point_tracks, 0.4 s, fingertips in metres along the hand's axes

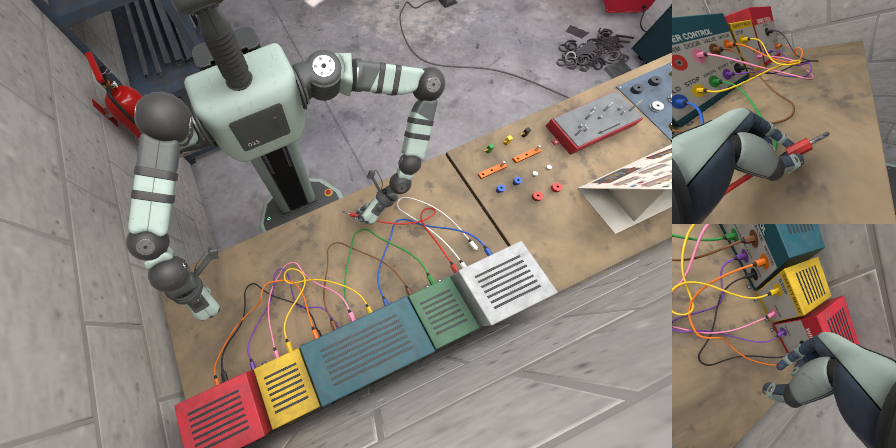R -311 184 786, -27 6 96, 47 88 8, 12, tips 12 22 105, 13 57 105, 5 36 62, -8 34 55. L 75 -29 1127, -50 13 86, 35 -87 34, 4, tips 14 -27 104, 13 -50 105, 6 -37 56, -8 -34 50. Base. Camera 1092, -8 -35 -93
0: (203.9, 306.5, 0.670)
1: (206.7, 291.4, 0.784)
2: (213.2, 302.4, 0.787)
3 thumb: (0.012, 0.022, 0.105)
4 index: (0.013, 0.057, 0.105)
5 middle: (0.005, 0.036, 0.062)
6 ring: (-0.008, 0.034, 0.055)
10: (376.7, 209.2, 1.024)
11: (357.2, 212.0, 1.131)
12: (355.0, 217.8, 1.123)
13 thumb: (0.014, -0.027, 0.104)
14 index: (0.013, -0.050, 0.105)
15 middle: (0.006, -0.037, 0.056)
16 ring: (-0.008, -0.034, 0.050)
base: (0.000, 0.000, 0.000)

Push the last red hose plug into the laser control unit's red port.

0: (203.8, 306.3, 0.670)
1: (206.7, 291.3, 0.784)
2: (213.1, 302.3, 0.787)
4 index: (0.013, 0.056, 0.105)
10: (377.5, 207.8, 1.006)
11: (356.9, 211.9, 1.111)
12: (355.4, 217.0, 1.105)
13 thumb: (0.015, -0.039, 0.100)
14 index: (0.015, -0.039, 0.101)
15 middle: (0.006, -0.037, 0.053)
16 ring: (-0.008, -0.034, 0.048)
